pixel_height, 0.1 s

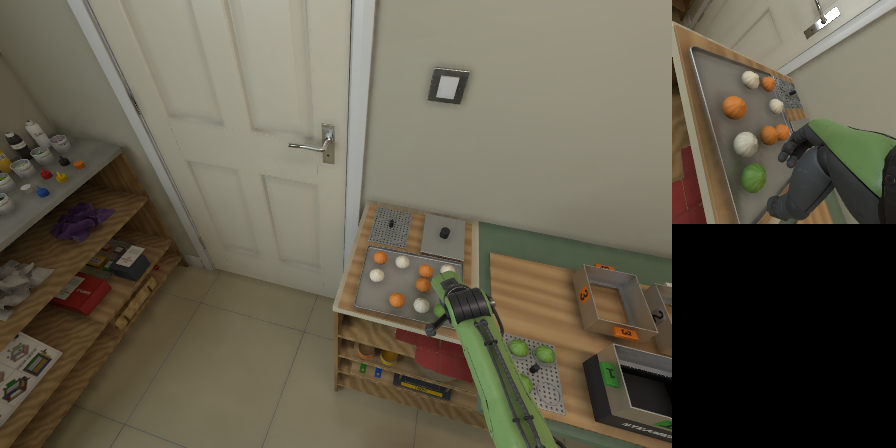R 285 741 408, 39 91 9, -23 0 97, 46, tips 14 16 124, 24 77 125, 6 78 125, -10 40 66. Base. Camera 821, 0 74 67, 100 0 0

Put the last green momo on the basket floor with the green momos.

R445300079501498500500t500500500i500500500m500500500r500500499 B500500500
